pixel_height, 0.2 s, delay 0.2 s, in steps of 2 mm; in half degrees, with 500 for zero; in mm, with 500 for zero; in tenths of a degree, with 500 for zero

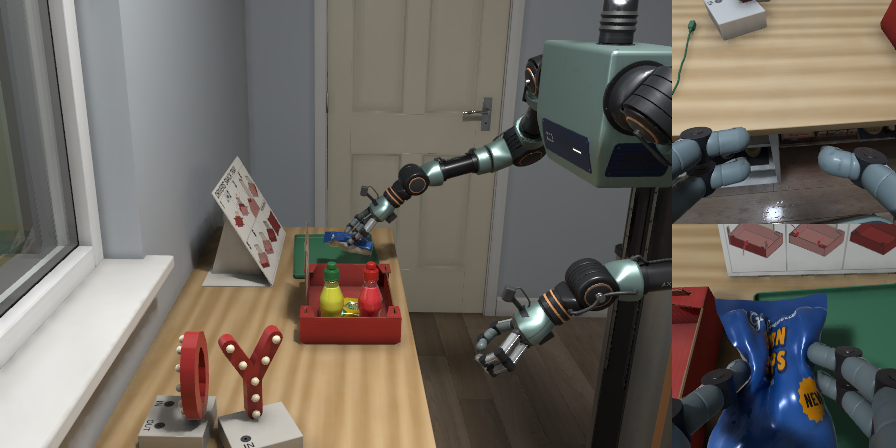R 48 625 1719, -71 70 -1, -3 -1 100, 43, tips 0 -34 145, 12 25 146, -12 27 146. L 261 607 1036, -75 65 7, 13 4 99, 44, tips 0 31 129, 12 -30 130, -12 -30 131. Base. Camera 1485, 0 32 95, 100 -1 0

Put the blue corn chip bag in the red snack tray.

R355240440499506500498t500501500i500500501m500499500 L477357439500500500501t500500500i500501501m500500500 B500500500
